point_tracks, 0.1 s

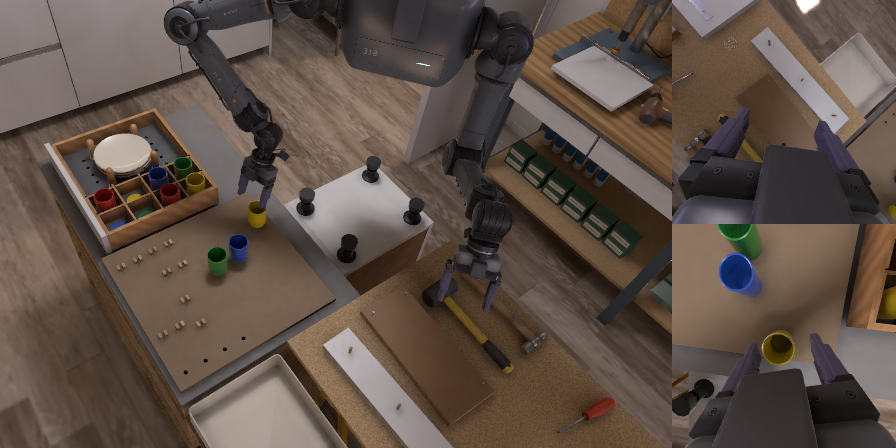R -253 -82 1710, -30 79 54, -81 -51 30, 72. L 294 174 1301, -21 91 36, -97 -24 5, 94. Camera 1443, 11 -62 -78
0: (260.4, 162.4, 1.645)
1: (263.0, 203.5, 1.696)
2: (239.8, 188.4, 1.723)
10: (478.6, 252.4, 1.257)
11: (438.6, 292.5, 1.304)
12: (487.1, 304.9, 1.298)

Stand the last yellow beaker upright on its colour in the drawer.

0: (264.8, 164.4, 1.650)
1: (267.8, 205.3, 1.701)
2: (244.1, 190.8, 1.727)
10: (478.5, 252.4, 1.257)
11: (438.6, 292.5, 1.303)
12: (487.1, 304.9, 1.298)
